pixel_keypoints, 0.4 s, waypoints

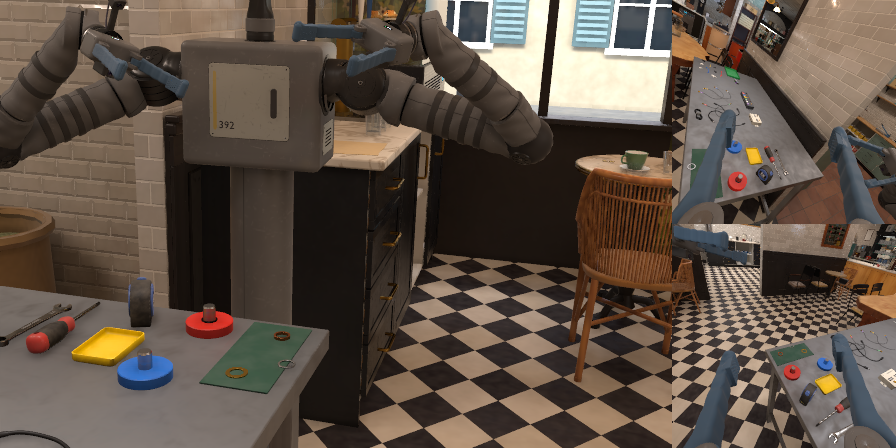R -325 -256 1368, 68 48 -55, -59 -8 -80, 124. L -16 -287 1267, -73 24 -64, -65 -53 54, 124. Camera 1399, 3 -96 -28

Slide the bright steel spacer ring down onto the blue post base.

R281246500 L537243481464247478507282491
